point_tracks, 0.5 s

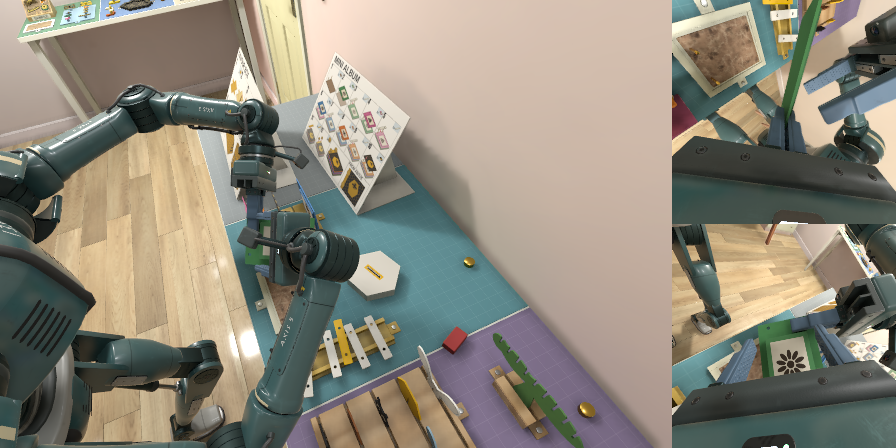R -129 33 645, -59 -4 81, 4 -100 -3, 82. L -156 8 691, -4 100 1, -14 1 -99, 2. Base. Camera 711, -7 -66 -75
0: (296.1, 248.4, 0.548)
1: (261.5, 270.0, 0.646)
2: (263.4, 213.0, 0.644)
10: (255.8, 164.1, 0.689)
11: (251.2, 227.1, 0.680)
12: (255.4, 226.9, 0.702)
base: (0.000, 0.000, 0.000)

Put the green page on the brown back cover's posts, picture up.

0: (301.7, 249.7, 0.569)
1: (267.2, 269.3, 0.668)
2: (269.0, 214.2, 0.664)
10: (255.8, 164.1, 0.689)
11: (251.4, 227.1, 0.681)
12: (255.3, 226.9, 0.701)
